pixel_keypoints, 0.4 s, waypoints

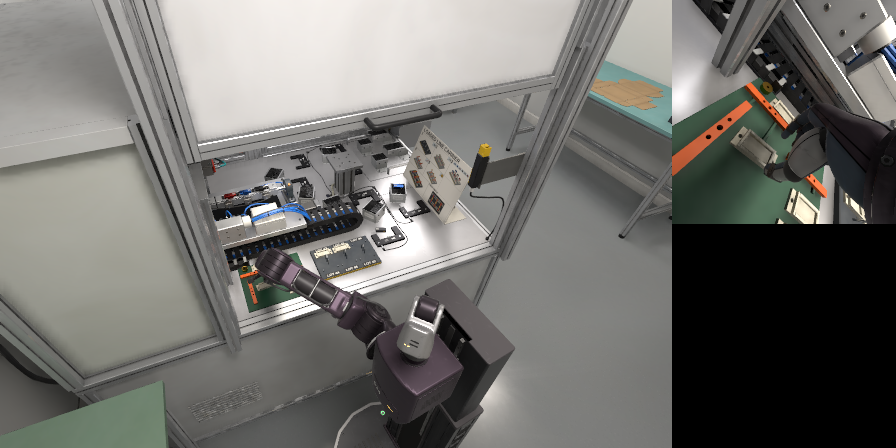R -274 213 1512, 9 69 71, -44 -62 65, 27, tips 13 12 105, 12 66 105, 6 37 62, -9 34 55, -18 32 50. Base. Camera 1252, 0 -72 -69

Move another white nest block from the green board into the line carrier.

R426559518435592517430580517t500500500m500500499r500500500l500500500 B500500500
